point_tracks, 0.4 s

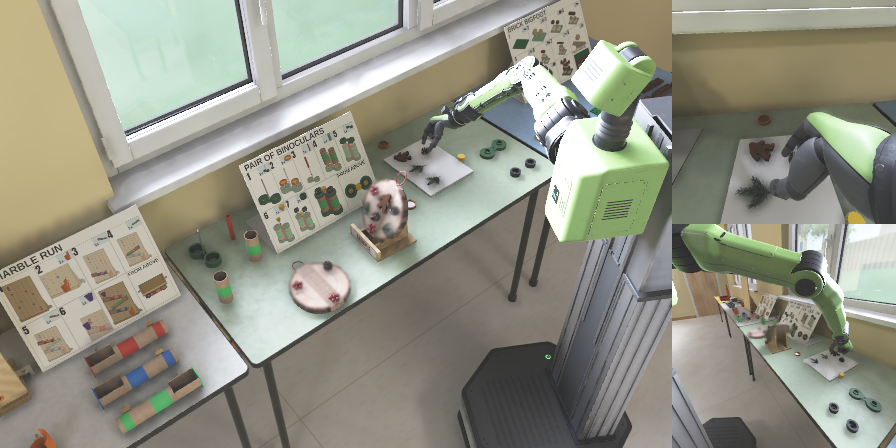R 314 -274 2235, -41 81 42, -25 -54 80, 23, tips 15 20 124, 15 73 126, 6 43 74, -10 40 66. Base. Camera 1480, -6 -71 -70
0: (443.1, 112.6, 2.184)
1: (428.5, 146.2, 2.218)
2: (424.0, 140.6, 2.252)
3: (0.015, 0.020, 0.124)
4: (0.015, 0.073, 0.126)
5: (0.006, 0.043, 0.074)
6: (-0.010, 0.040, 0.066)
base: (0.000, 0.000, 0.000)

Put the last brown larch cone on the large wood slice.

0: (452.4, 111.1, 2.193)
1: (433.5, 141.0, 2.247)
2: (432.2, 134.0, 2.280)
5: (0.006, 0.044, 0.075)
